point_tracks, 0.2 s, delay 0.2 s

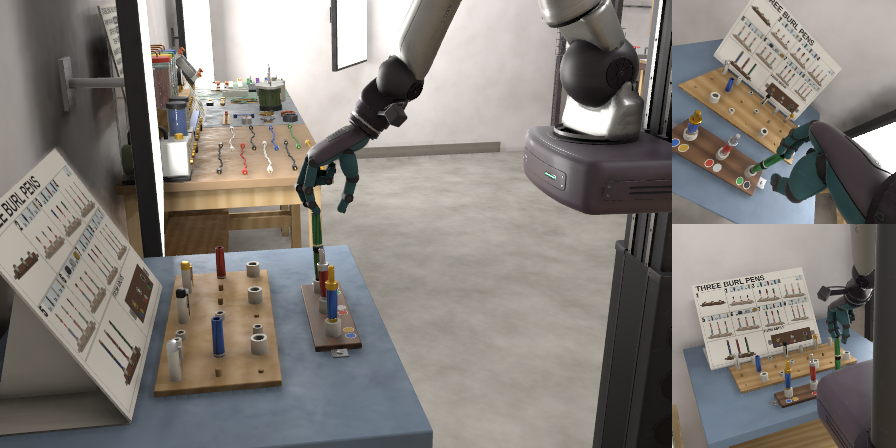R -12 -31 1177, -3 94 34, -99 2 -15, 29, tips 15 25 124, 23 68 125, 7 70 125, -10 40 66, -22 39 60. Base. Camera 514, -1 -95 -32
0: (329.5, 133.9, 1.135)
1: (342.1, 204.2, 1.180)
2: (313.2, 204.8, 1.173)
3: (0.015, 0.025, 0.124)
4: (0.023, 0.068, 0.125)
5: (0.007, 0.070, 0.125)
6: (-0.010, 0.040, 0.066)
7: (-0.022, 0.039, 0.060)
base: (0.000, 0.000, 0.000)

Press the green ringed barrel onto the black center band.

0: (329.2, 131.6, 1.135)
1: (344.0, 201.6, 1.180)
2: (314.1, 202.8, 1.173)
4: (0.025, 0.072, 0.126)
5: (0.006, 0.070, 0.126)
7: (-0.021, 0.039, 0.060)
